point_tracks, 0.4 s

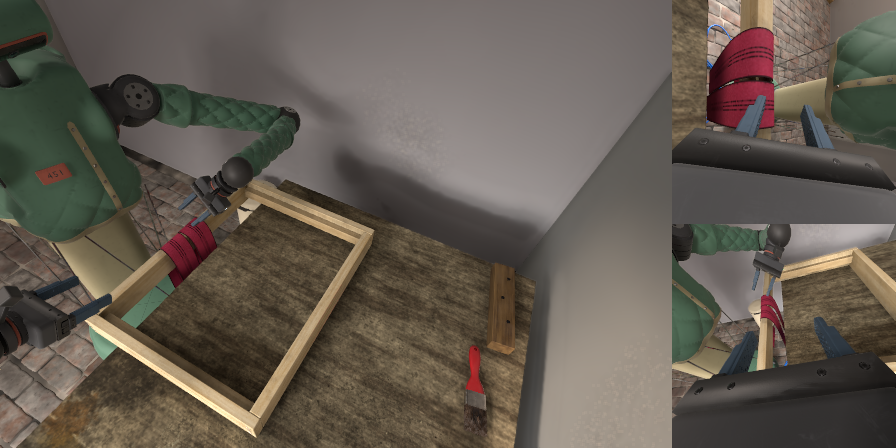R -491 134 685, 36 -31 88, 90 36 -25, 80. L -438 -29 1036, -77 56 29, -60 -79 -7, 50. Camera 890, 7 -68 -73
0: (15.7, 325.5, 0.579)
1: (68.7, 280.6, 0.697)
2: (105.5, 301.0, 0.672)
10: (215.8, 189.8, 1.001)
11: (181.3, 204.1, 1.034)
12: (196.1, 222.7, 1.039)

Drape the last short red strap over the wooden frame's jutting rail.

0: (15.8, 325.6, 0.579)
1: (68.8, 280.7, 0.697)
2: (105.6, 301.1, 0.672)
10: (230.2, 174.4, 0.972)
11: (190.2, 184.3, 1.003)
12: (214.1, 214.4, 1.011)
